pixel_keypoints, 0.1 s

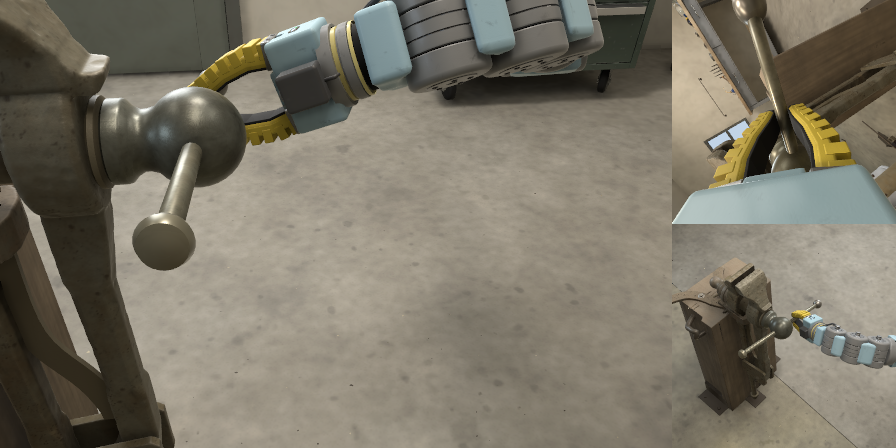R -123 -100 560, -92 24 30, 35 84 40, 12. Base. Camera 977, 0 -80 -60

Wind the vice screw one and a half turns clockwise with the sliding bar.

R481319571364379557373414536 B500500500
